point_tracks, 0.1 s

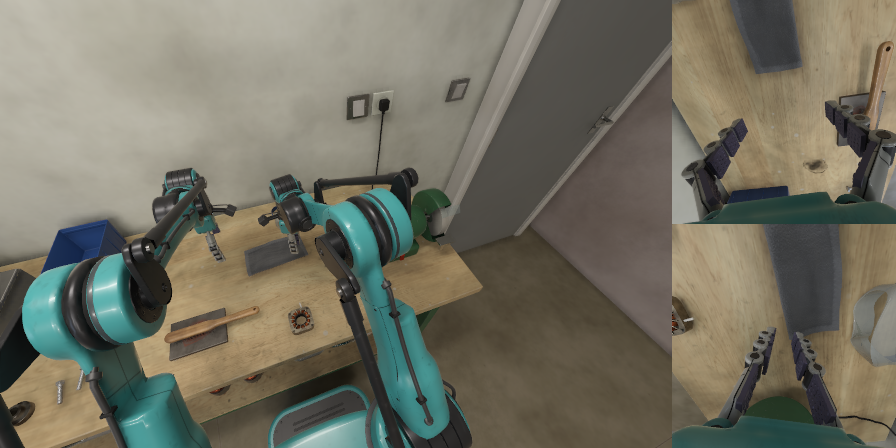R -138 71 911, 0 64 77, 3 -77 64, 26. L -369 67 847, 0 65 76, 40 69 -60, 110. Camera 837, 0 -65 -76
0: (290.0, 221.0, 0.820)
1: (293.5, 249.6, 0.897)
2: (295.2, 238.5, 0.926)
10: (203.8, 219.2, 0.756)
11: (221.0, 260.3, 0.808)
12: (215.4, 229.8, 0.886)

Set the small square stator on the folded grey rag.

0: (290.7, 237.9, 0.778)
1: (288.7, 271.2, 0.843)
2: (301.5, 250.4, 0.895)
10: (187.2, 222.1, 0.721)
11: (206.1, 265.0, 0.773)
12: (201.7, 232.8, 0.851)
